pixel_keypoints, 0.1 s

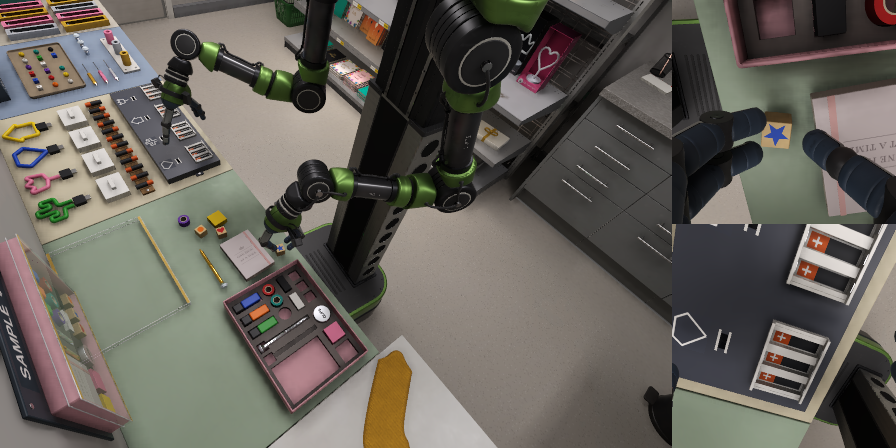R -462 -295 1080, -16 57 80, 44 -68 58, 126, tips 0 -75 146, 12 74 147, -12 74 147. L -144 55 940, -16 58 80, -89 27 -37, 23, tips 0 20 145, 12 -19 146, -12 -20 146. Base. Camera 1730, 16 -57 -80

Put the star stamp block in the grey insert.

R340302500330373500364335500t500500500i500500500m500500500 L446483519435527516452520519t500500500i500500500m500500500 B500500500
